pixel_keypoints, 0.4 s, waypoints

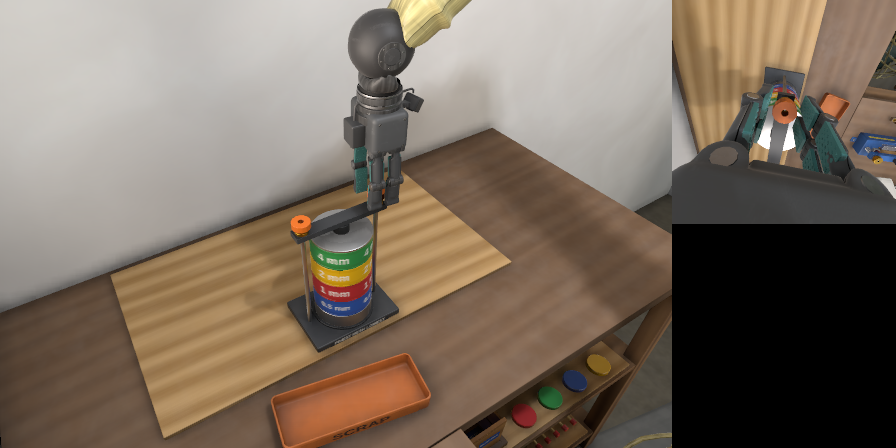R 64 -57 800, 2 76 65, 39 60 -70, 38. Base. Camera 748, -3 -76 -65

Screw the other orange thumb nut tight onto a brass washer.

R541346500523438489555453513
